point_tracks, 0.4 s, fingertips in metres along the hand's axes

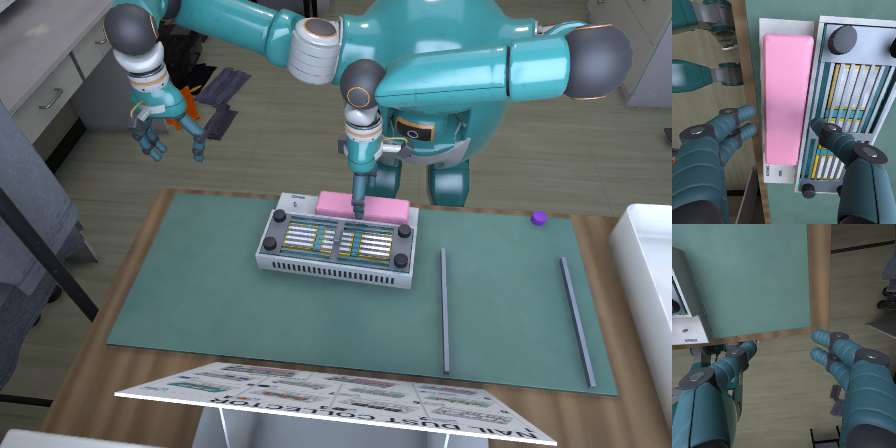R -291 -132 873, 4 65 76, -98 -13 16, 60, tips 0 -39 146, 12 38 146, -12 38 146. L 49 -53 879, 3 65 76, -18 75 -64, 61, tips 0 39 146, 12 -39 148, -12 -39 148. Base. Camera 1519, -3 -65 -76
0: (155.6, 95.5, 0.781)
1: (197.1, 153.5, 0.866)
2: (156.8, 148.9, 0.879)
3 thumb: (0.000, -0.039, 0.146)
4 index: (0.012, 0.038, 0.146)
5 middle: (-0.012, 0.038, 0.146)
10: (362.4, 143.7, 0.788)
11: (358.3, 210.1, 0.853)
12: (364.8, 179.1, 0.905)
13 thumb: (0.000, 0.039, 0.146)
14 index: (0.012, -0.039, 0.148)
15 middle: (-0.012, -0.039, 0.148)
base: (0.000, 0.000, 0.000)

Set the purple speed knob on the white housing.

0: (155.5, 95.9, 0.781)
1: (197.1, 153.8, 0.866)
2: (156.7, 149.2, 0.879)
4 index: (0.012, 0.038, 0.147)
10: (362.0, 142.9, 0.786)
11: (358.8, 205.4, 0.858)
12: (363.7, 182.1, 0.897)
13 thumb: (0.000, 0.030, 0.145)
14 index: (0.012, -0.029, 0.147)
15 middle: (-0.012, -0.029, 0.147)
